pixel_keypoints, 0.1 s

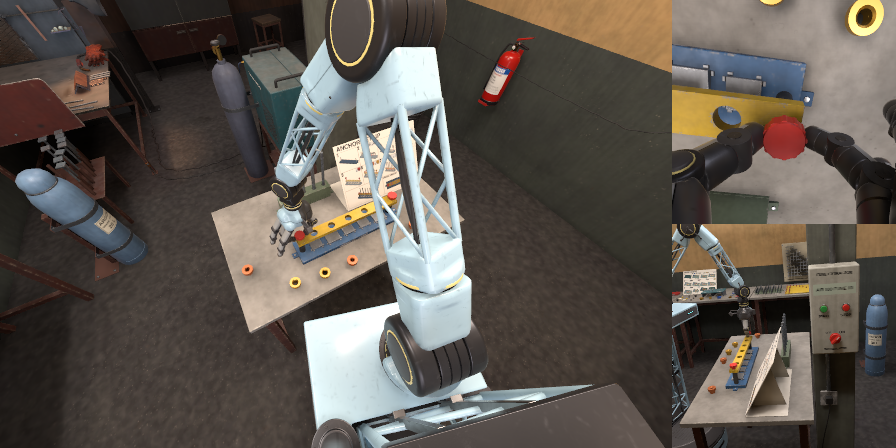R -138 39 942, 0 58 81, -84 44 -32, 30, tips 0 -28 175, 30 95 177, 0 26 177, -30 96 176. Camera 929, 0 -58 -82

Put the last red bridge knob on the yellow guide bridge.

R459487500467516493458517508t500526489i500500500m500459480r500500500
